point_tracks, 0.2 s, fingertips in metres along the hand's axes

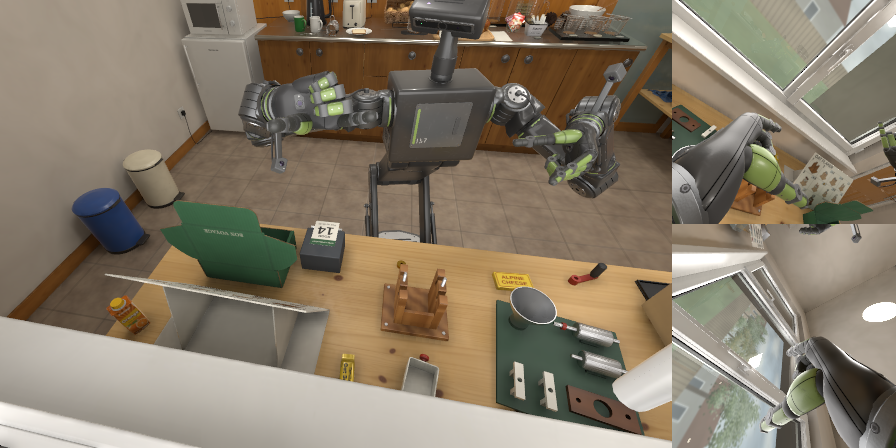R -15 -127 370, 7 41 -91, 99 -11 3, 72, tips 15 -12 123, 15 106 124, 6 44 74, -10 40 66, -21 39 60. L 382 -121 575, -97 25 4, -17 -75 64, 72, tips 15 12 123, 15 -106 124, 6 -43 74, -10 -40 66, -21 -39 60. Base. Camera 756, -2 -70 -71
0: (319.8, 112.4, 0.479)
1: (285.0, 123.6, 0.369)
2: (359.6, 116.0, 0.371)
3 thumb: (0.015, -0.012, 0.123)
4 index: (0.015, 0.106, 0.124)
5 middle: (0.006, 0.044, 0.074)
6 ring: (-0.010, 0.040, 0.066)
7 little: (-0.021, 0.039, 0.060)
10: (598.6, 143.5, 0.571)
11: (522.1, 145.4, 0.605)
12: (550.4, 175.3, 0.546)
13 thumb: (0.015, 0.012, 0.123)
14 index: (0.015, -0.106, 0.124)
15 middle: (0.006, -0.043, 0.074)
16 ring: (-0.010, -0.040, 0.066)
17 little: (-0.021, -0.039, 0.060)
base: (0.000, 0.000, 0.000)

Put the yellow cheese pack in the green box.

0: (341.1, 122.1, 0.435)
1: (309.8, 168.2, 0.344)
2: (384.7, 132.0, 0.324)
4 index: (0.016, 0.106, 0.124)
10: (598.3, 143.4, 0.571)
11: (521.8, 145.3, 0.605)
12: (550.0, 175.1, 0.547)
14 index: (0.016, -0.106, 0.124)
17 little: (-0.020, -0.038, 0.060)
